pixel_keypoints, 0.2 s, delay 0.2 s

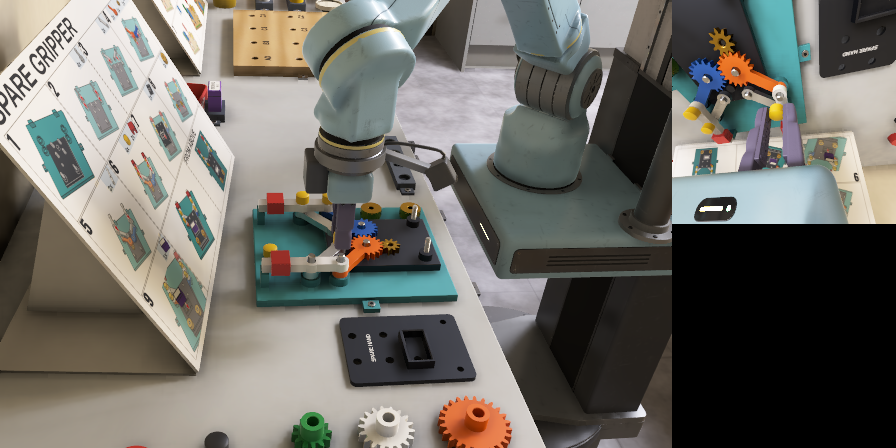R 7 11 728, -7 83 55, 13 56 -82, 15. Camera 1337, 7 -83 -55

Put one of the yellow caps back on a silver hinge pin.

R517373503505513499510538506
